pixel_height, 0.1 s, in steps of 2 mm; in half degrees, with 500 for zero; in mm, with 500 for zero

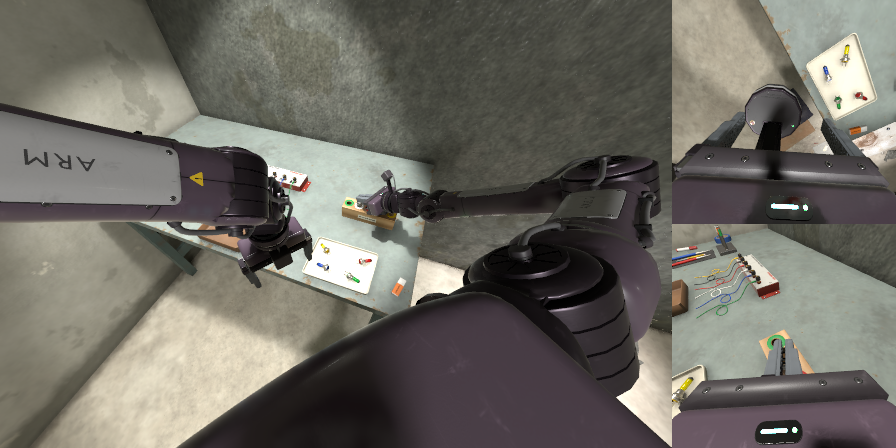R 89 578 567, -60 51 61, 72 0 70, 4. L -115 444 225, 0 100 0, 84 0 53, 110. Camera 1474, 0 79 61, 100 0 0

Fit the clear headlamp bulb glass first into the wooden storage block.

R359198445500500500496 L282267515500500500500
